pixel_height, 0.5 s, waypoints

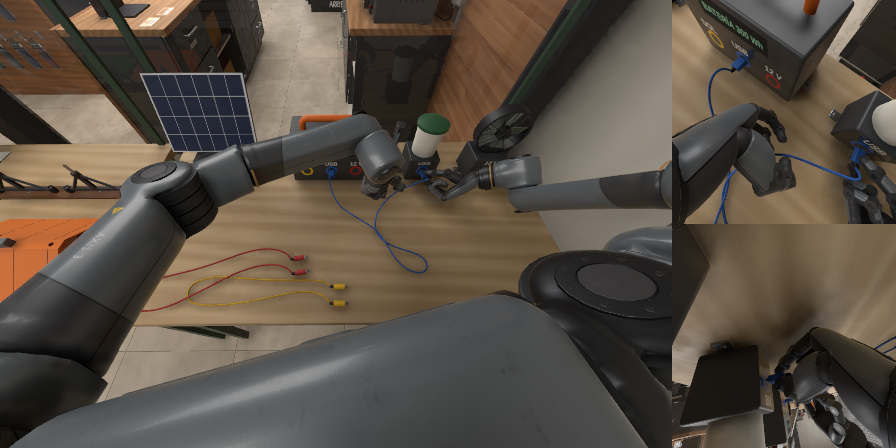R 276 500 480, -77 6 64, -29 86 -43, 0, tips 16 39 122, 24 56 125, 6 45 64, -14 42 57. L 156 483 415, 71 69 12, 66 -59 -47, 11, tips 17 -27 108, 26 -66 109, 6 -44 75, -13 -40 67. Base. Head -14 58. Camera 548, 0 85 53, 100 0 0

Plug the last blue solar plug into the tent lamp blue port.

R425172049499500501500t505526488i498471484m500499501r500500500 L390188063500500500499t499500500i500500500m500500500r500500500 B500500500
